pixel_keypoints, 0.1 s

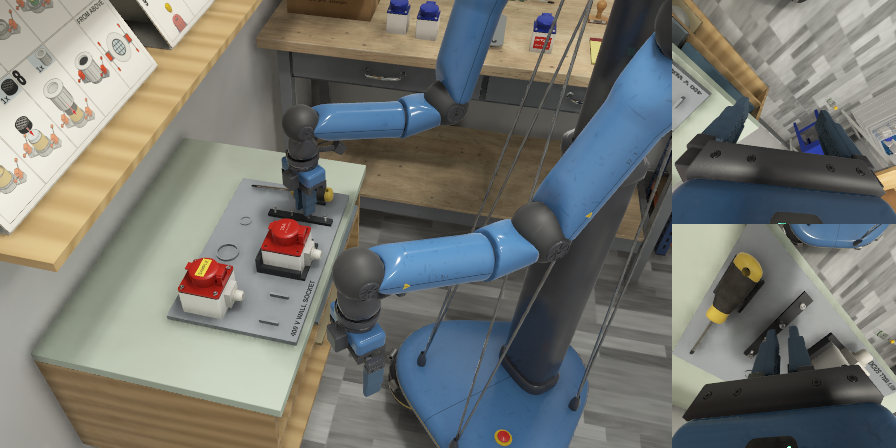R -68 -40 1426, 1 72 70, 65 53 -55, 17. L 34 231 1058, 1 72 69, 46 61 -64, 94. Base. Camera 1025, -1 -72 -69

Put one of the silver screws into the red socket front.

R466416507 L520639500 B500500500
